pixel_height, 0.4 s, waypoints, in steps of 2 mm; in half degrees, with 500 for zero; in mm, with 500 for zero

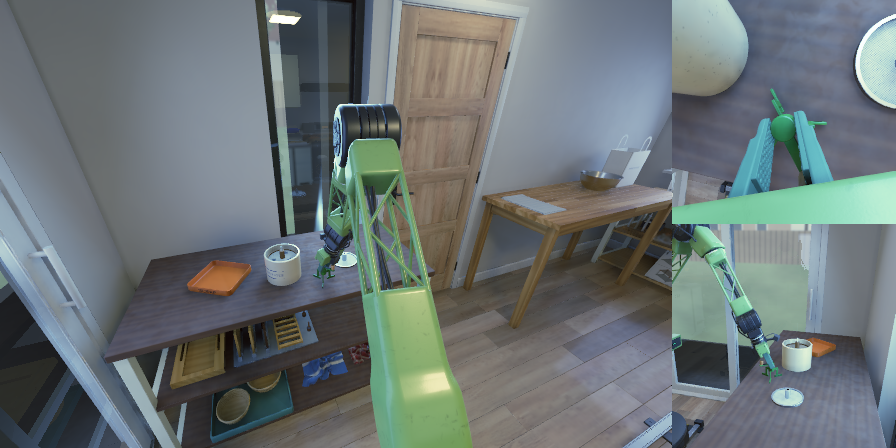R -57 660 905, -29 90 31, 72 0 69, 25. Camera 1578, 0 44 90, 100 0 0

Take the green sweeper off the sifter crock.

R322268458500499500523
